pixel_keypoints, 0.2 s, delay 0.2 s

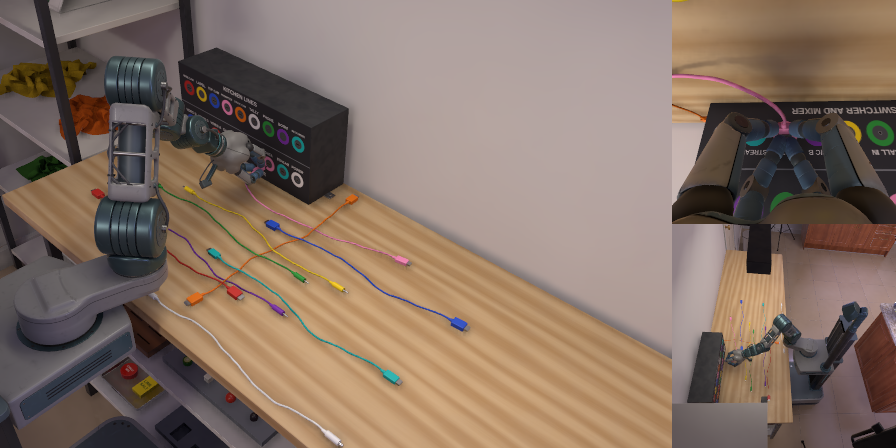R -204 -154 1717, 49 20 85, -17 -94 31, 14, tips 0 -22 157, 21 0 157, 0 11 158, -6 0 158. Base. Camera 1026, 5 -79 -62

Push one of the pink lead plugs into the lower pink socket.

R393387501421414502421404500t500512494i482499490m500478486r521500486 B500500500
